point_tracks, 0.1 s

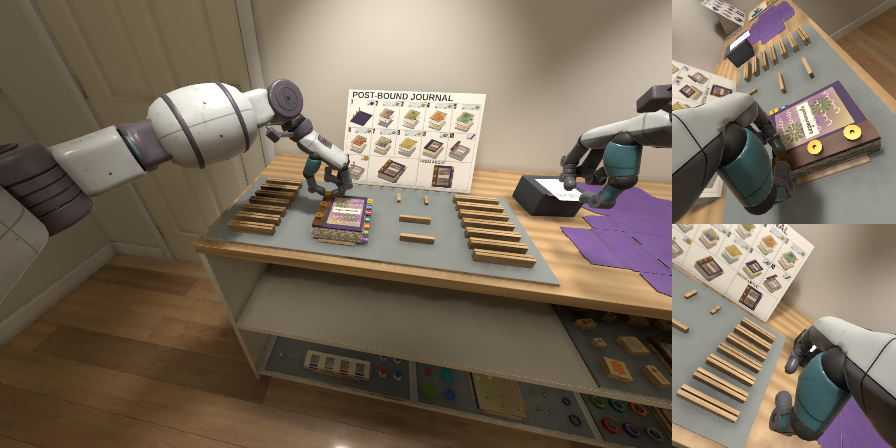R 449 -51 464, 0 79 61, 19 -60 78, 16, tips 24 33 133, 26 84 136, 9 54 93. L -21 -80 685, -5 78 62, -100 -5 -1, 4, tips 24 -41 133, 27 -74 136, 9 -56 78. Base. Camera 414, 0 -79 -61
0: (620.8, 129.4, 0.392)
1: (581.8, 200.4, 0.450)
2: (570.9, 190.6, 0.478)
3: (0.024, 0.033, 0.133)
4: (0.026, 0.084, 0.136)
5: (0.009, 0.054, 0.093)
10: (328.7, 152.1, 0.611)
11: (323.0, 193.7, 0.685)
12: (331.6, 194.2, 0.685)
13: (0.024, -0.041, 0.133)
14: (0.027, -0.074, 0.136)
15: (0.009, -0.056, 0.078)
base: (0.000, 0.000, 0.000)

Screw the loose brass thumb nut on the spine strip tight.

0: (621.1, 129.1, 0.391)
1: (582.0, 200.2, 0.450)
2: (571.0, 190.3, 0.478)
10: (329.1, 151.8, 0.610)
11: (323.9, 193.7, 0.684)
12: (331.2, 194.1, 0.684)
13: (0.025, -0.046, 0.131)
14: (0.028, -0.068, 0.133)
